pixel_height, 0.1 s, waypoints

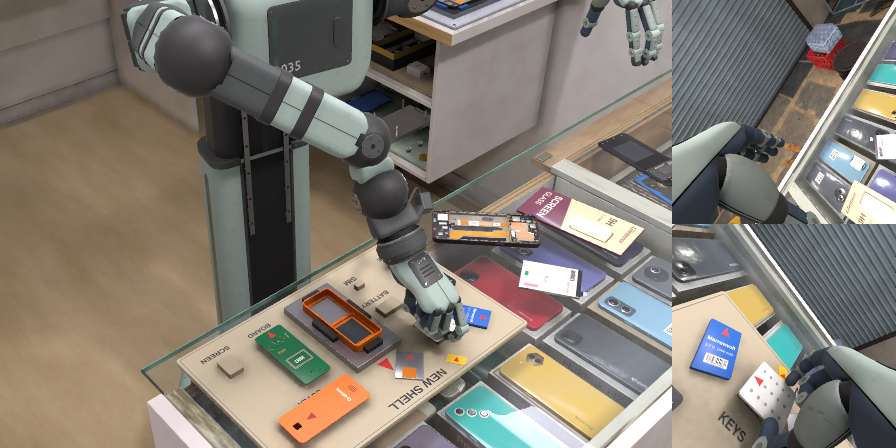R 129 791 809, -1 100 0, 67 0 -75, 24, tips 13 14 91, 14 64 91, 5 37 57, -8 34 51. L 373 501 1059, 0 100 0, -50 0 87, 81, tips 13 10 103, 18 -89 104, 3 -89 105, -11 -90 102. Base. Camera 818, 0 61 80, 100 0 0

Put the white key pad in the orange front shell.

R431326032500500500485t500505499i501495499m500501496r500501497 L611043317500500500500 B500500500
